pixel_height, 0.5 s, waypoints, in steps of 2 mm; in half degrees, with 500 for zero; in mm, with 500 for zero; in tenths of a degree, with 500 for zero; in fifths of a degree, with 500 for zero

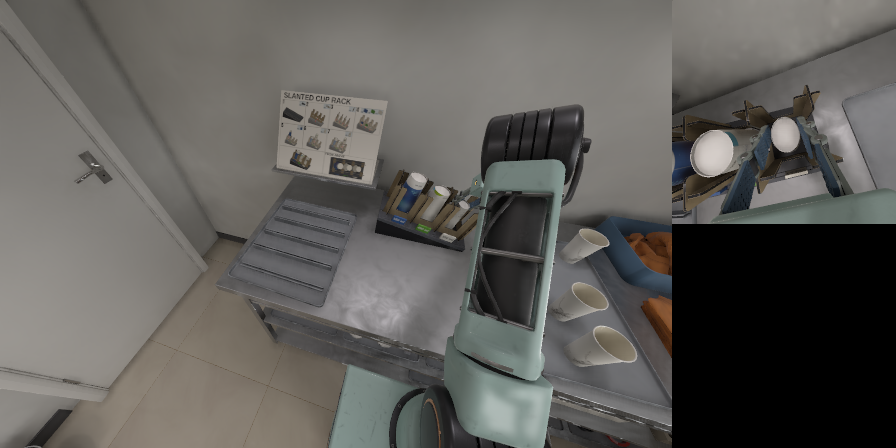R 471 548 618, 1 87 50, 95 15 -28, 46. Base. Head 17 47. Camera 1570, 0 73 68, 100 0 0

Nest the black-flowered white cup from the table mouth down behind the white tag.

R463203510500500500531 B500500500
